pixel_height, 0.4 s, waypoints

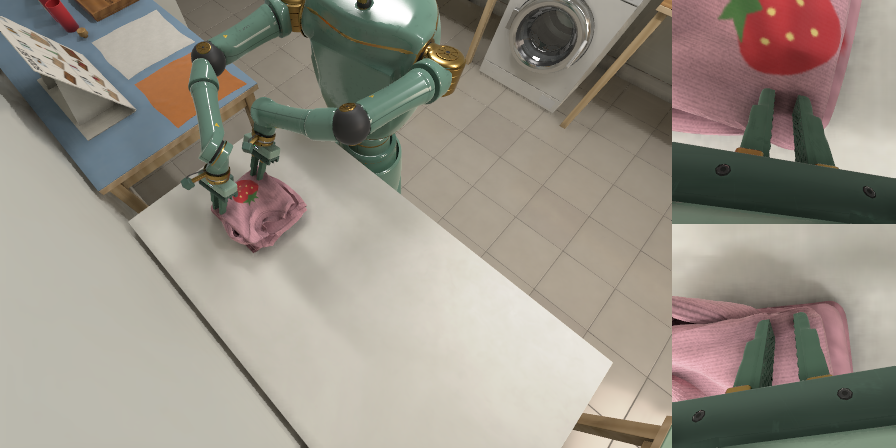R -376 877 462, -23 92 -30, -79 0 61, 18. L -274 879 584, -31 87 -39, -79 -1 61, 18. Base. Camera 948, -2 91 42, 100 2 0

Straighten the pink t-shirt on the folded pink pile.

R219207067500500500500 L256173066500500500500 B500500500
